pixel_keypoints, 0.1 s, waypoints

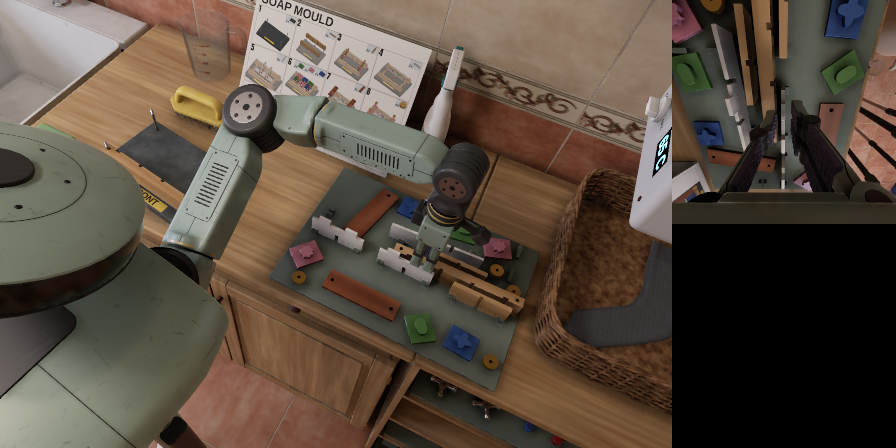R 172 62 959, -7 57 82, -46 71 -53, 18. Base. Camera 911, 7 -56 -82

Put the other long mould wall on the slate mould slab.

R602495506 B500500500
